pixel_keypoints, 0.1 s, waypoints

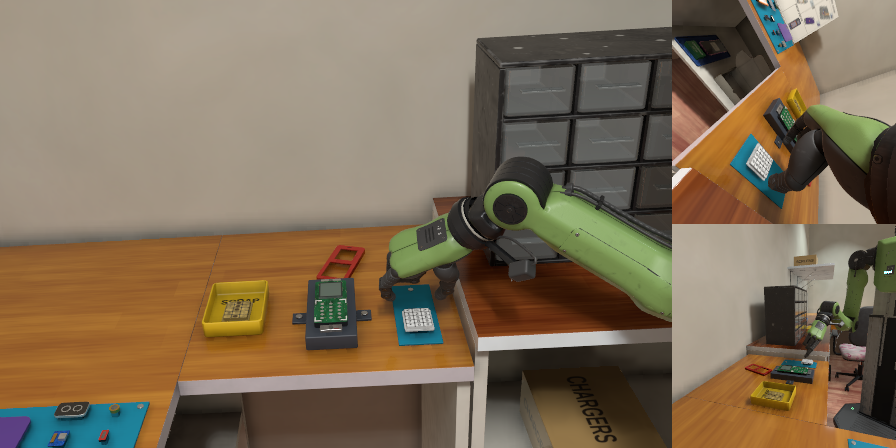R 107 94 926, 3 58 81, -100 3 1, 34, tips 15 13 125, 15 80 125, 6 43 74, -10 40 66. Base. Camera 560, -6 -89 -44

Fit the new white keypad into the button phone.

R587534503602607502560609503t500499500i500500500m500500500r500500500 B500500500
